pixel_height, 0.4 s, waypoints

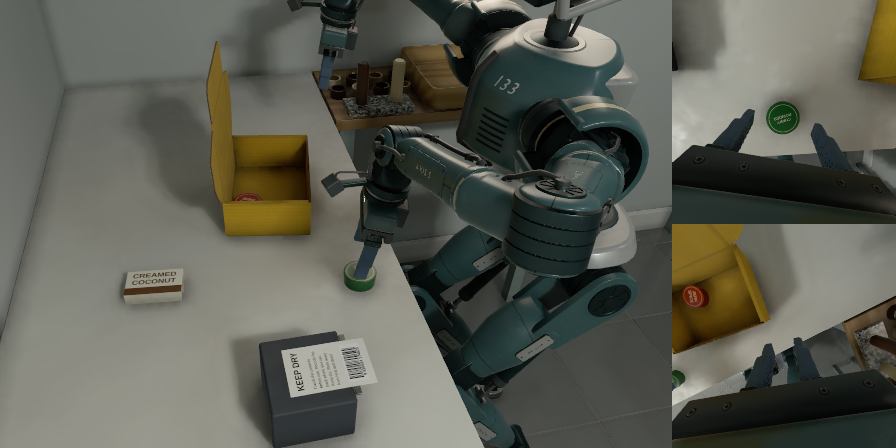R -7 533 1137, -17 99 1, 4 -1 100, 28. L 63 652 743, -21 98 1, 3 0 100, 80. Base. Camera 718, 2 62 78, 100 -3 0

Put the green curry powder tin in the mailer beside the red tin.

R323078185 L359272018500500500500 B500500500
